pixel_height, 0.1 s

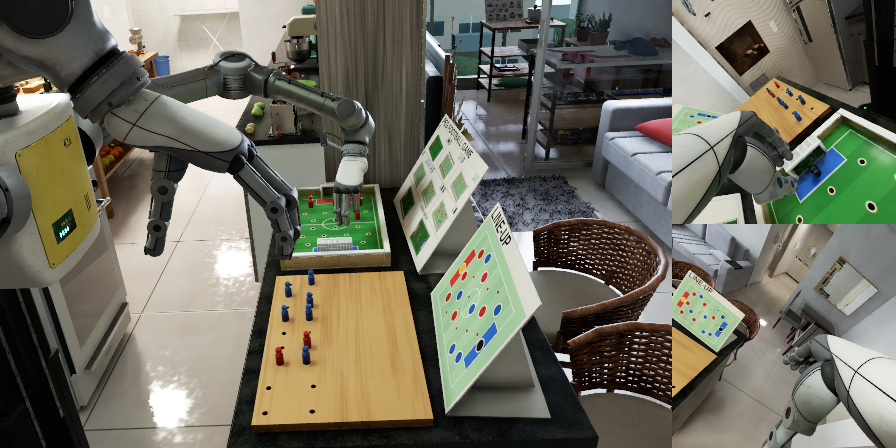R -120 247 470, 0 100 0, 100 0 0, 104, tips 9 -10 133, 25 112 135, 7 113 135, -11 113 131. L -8 620 1261, -3 100 -1, 17 2 99, 22, tips 15 -31 134, 25 -70 135, 6 -70 136, -11 -44 71. Base. Camera 730, -2 45 89, 100 5 0

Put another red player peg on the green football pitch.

R219236484500500500500 L339226111499510499499t500500500m500500500r500500499 B500500500
